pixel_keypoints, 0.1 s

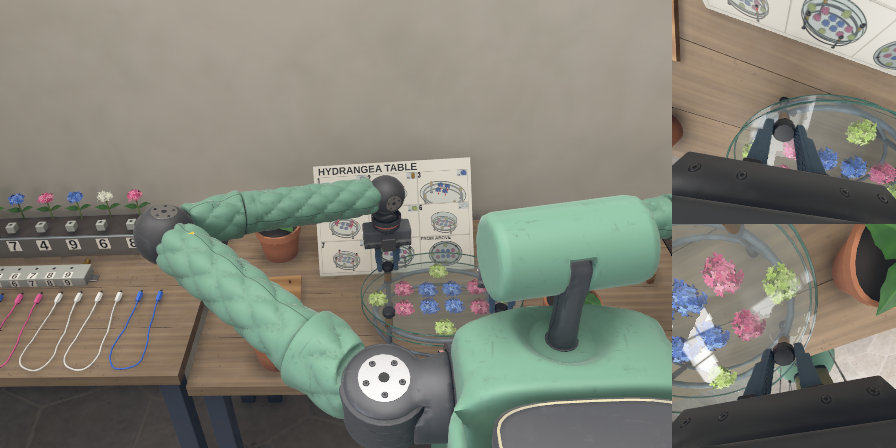R 368 186 1445, 7 80 59, 98 6 -20, 28. L 127 101 1590, 7 80 59, 100 -10 1, 28. Camera 1168, -7 -80 -59

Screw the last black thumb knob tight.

R667561501659619501667625500 L549501500554560498546558503
